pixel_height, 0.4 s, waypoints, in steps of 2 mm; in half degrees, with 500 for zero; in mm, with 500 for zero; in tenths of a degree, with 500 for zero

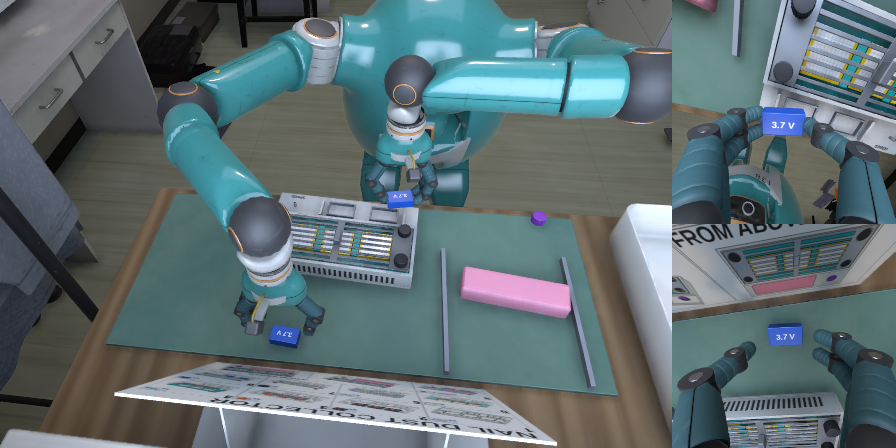R -104 659 363, 0 100 0, -98 0 21, 63, tips 0 -40 146, 12 40 146, -12 40 146. L 94 620 596, 1 100 0, -100 1 -6, 40, tips 0 28 145, 12 -29 146, -12 -29 146. Base. Camera 1519, -3 76 65, 100 3 0

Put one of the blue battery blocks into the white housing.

R282322430t500500500i500500500m500499500 L381200436500525501485t500472489i500523493m500522493 B500500500
